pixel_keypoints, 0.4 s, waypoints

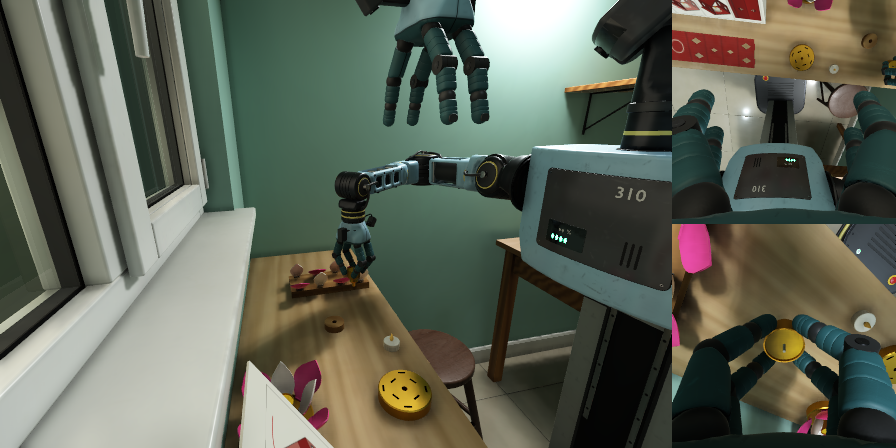R 46 119 810, 2 96 29, 75 18 -64, 12, tips 19 -13 131, 19 15 130, -19 16 131, -19 -16 131. L 109 -132 369, 3 95 30, -29 -28 92, 112, tips 19 66 131, 19 -66 131, -19 -66 131, -19 66 131. Base. Camera 498, -3 -95 -30

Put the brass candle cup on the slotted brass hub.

R530534356526606353534608371t500502499i500496499m500494498r500505498 L597159500
